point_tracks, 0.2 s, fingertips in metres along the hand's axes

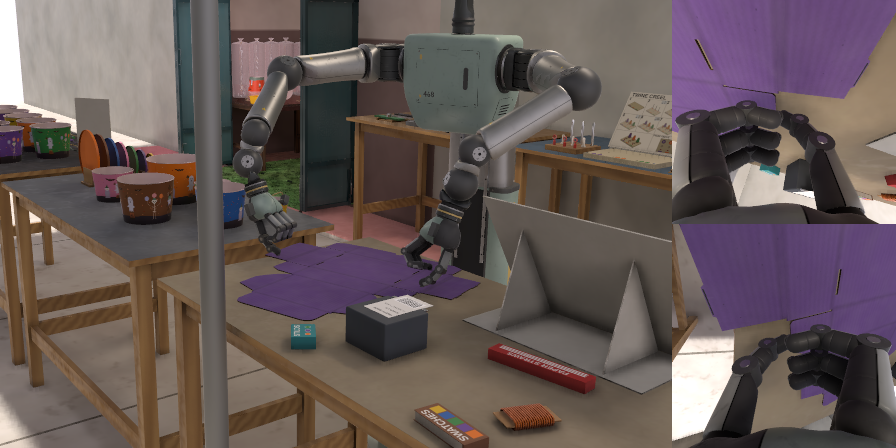R -153 64 2069, 32 95 0, 74 -25 -62, 0, tips 0 0 145, 23 11 108, 0 12 108, -23 11 108. L 201 127 1827, -35 93 6, 77 32 -56, 0, tips 0 0 145, 23 -11 108, 0 -11 108, -23 -11 108. Base. Camera 625, 1 -97 -25
0: (260.7, 203.6, 2.069)
1: (272.9, 248.6, 2.075)
2: (278.3, 246.8, 2.063)
3 thumb: (0.000, 0.000, 0.145)
4 index: (0.023, 0.011, 0.108)
5 middle: (0.000, 0.012, 0.108)
6 ring: (-0.023, 0.011, 0.108)
10: (442.1, 229.5, 1.819)
11: (426.9, 280.3, 1.821)
12: (419.6, 277.1, 1.832)
13 thumb: (0.000, 0.000, 0.145)
14 index: (0.023, -0.011, 0.108)
15 middle: (0.000, -0.011, 0.108)
16 ring: (-0.023, -0.011, 0.108)
base: (0.000, 0.000, 0.000)

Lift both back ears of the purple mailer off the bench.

0: (261.9, 202.9, 2.062)
1: (272.5, 248.3, 2.072)
2: (278.0, 246.9, 2.060)
3 thumb: (0.000, -0.001, 0.145)
10: (440.1, 228.8, 1.818)
11: (426.5, 280.1, 1.820)
12: (419.1, 277.1, 1.831)
15 middle: (0.000, -0.012, 0.108)
